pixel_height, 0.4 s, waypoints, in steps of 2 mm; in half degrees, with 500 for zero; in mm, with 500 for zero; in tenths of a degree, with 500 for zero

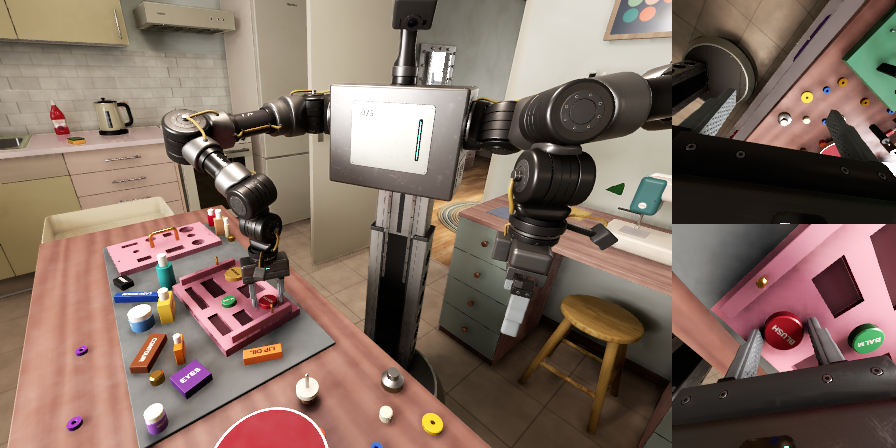R -166 528 662, 0 100 0, -94 0 -34, 55. L 285 330 411, 0 100 0, -46 0 -89, 110. Base. Camera 1413, 1 43 90, 100 -2 0

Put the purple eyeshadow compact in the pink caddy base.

R263290459500497500518 L510302541 B500500500
